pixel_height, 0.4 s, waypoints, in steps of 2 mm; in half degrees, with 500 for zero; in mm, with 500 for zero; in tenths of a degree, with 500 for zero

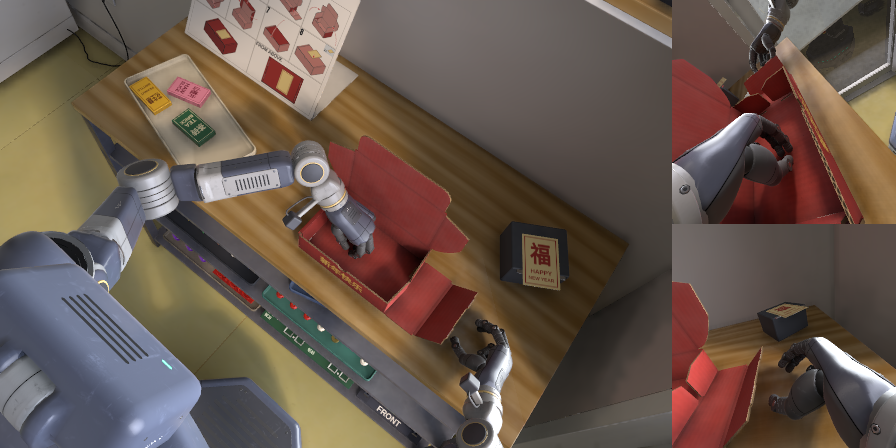R 346 1046 280, -29 61 74, 87 -15 47, 43, tips 15 18 124, 23 76 125, 6 76 125, -10 41 66, -21 39 59. L 108 1053 466, 2 100 -1, -84 2 54, 4, tips 17 -41 121, 23 -58 123, 6 -60 124, -9 -41 62, -21 -40 56. Base. Camera 1889, 7 89 44, 100 -8 0

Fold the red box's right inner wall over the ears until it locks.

R449320420500500500499t499500500i499500500m500500500r500500500l500500500 L345248411501500502512t499509503i501496502m500498501r499500501l500500501 B500500500
